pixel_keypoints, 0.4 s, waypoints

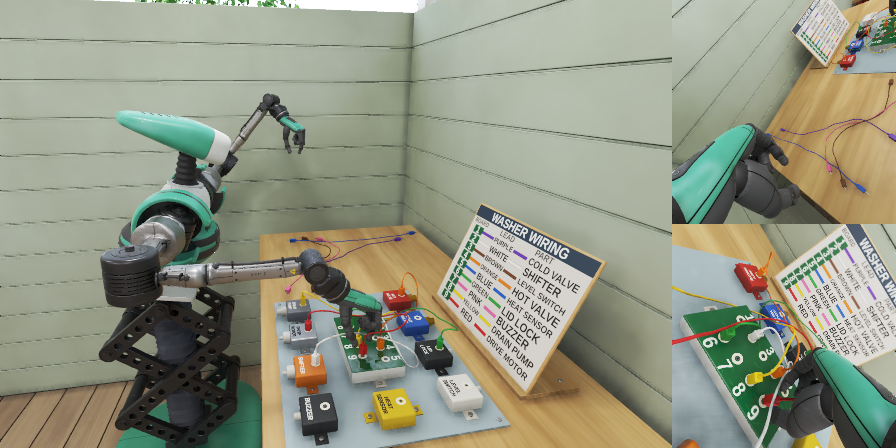R 58 254 858, 11 98 17, 85 -18 49, 12, tips 15 28 125, 15 66 126, 6 44 73, -10 40 65, -22 40 57. L -169 -299 1575, 0 95 31, -93 -11 34, 16, tips 15 -25 124, 16 -68 125, 7 -43 74, -10 -40 65, -21 -39 60. Base. Camera 594, 0 -95 -32

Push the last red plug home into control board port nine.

R520590499521669501530664497t500501500i500499500m499500500r500500500l500500502 L457344500455389499461389502t500499500i500500500m500500500r500500500l500500500 B500500500
